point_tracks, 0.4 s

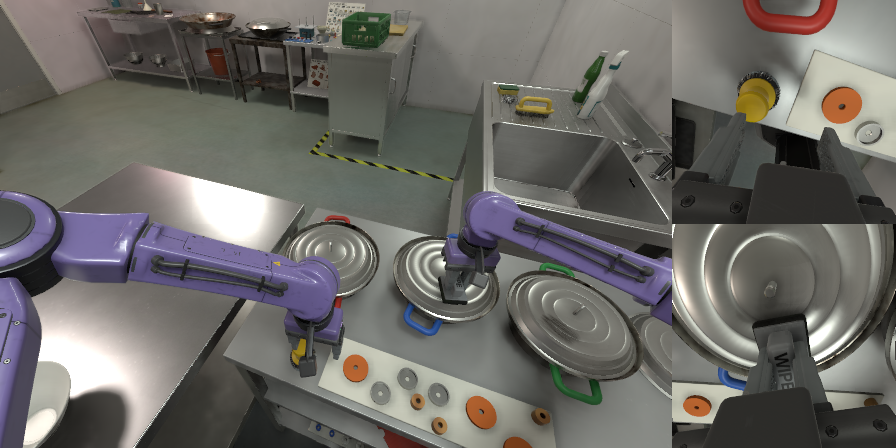R 271 133 654, 0 72 70, 100 5 -6, 21. L -39 244 578, -1 72 69, 98 16 -15, 74. Base. Camera 683, 0 -72 -70
0: (472.3, 246.9, 0.570)
1: (445.6, 281.2, 0.655)
2: (464.0, 282.4, 0.653)
10: (312.8, 314.7, 0.495)
11: (338.5, 349.9, 0.571)
12: (293.2, 339.4, 0.585)
base: (0.000, 0.000, 0.000)

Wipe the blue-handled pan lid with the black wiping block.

0: (467.5, 248.6, 0.574)
1: (446.0, 282.7, 0.658)
2: (455.1, 283.3, 0.657)
10: (357.8, 333.0, 0.520)
11: (377.2, 364.2, 0.596)
12: (332.9, 354.0, 0.611)
